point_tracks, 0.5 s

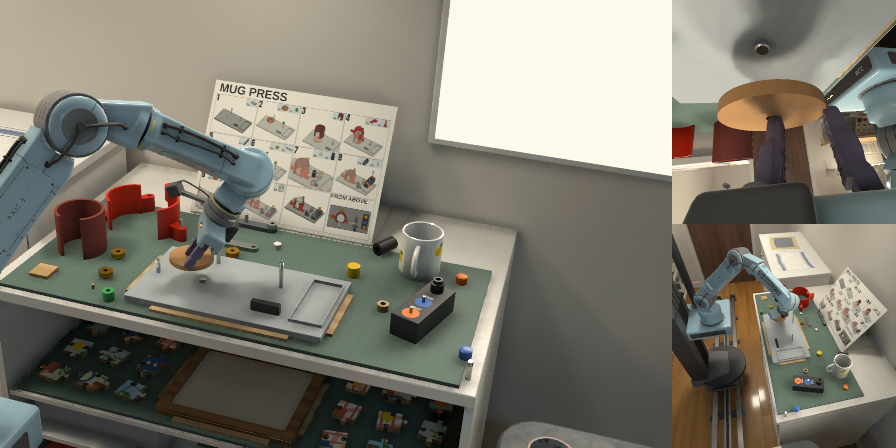R -267 51 1625, -59 74 34, 9 47 -88, 31. Base. Camera 1762, 5 -89 -46
0: (226.2, 202.6, 1.585)
1: (191.6, 244.0, 1.648)
2: (190.2, 257.8, 1.603)
base: (0.000, 0.000, 0.000)

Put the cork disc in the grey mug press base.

0: (234.2, 220.4, 1.602)
1: (200.0, 262.0, 1.662)
2: (198.9, 274.4, 1.622)
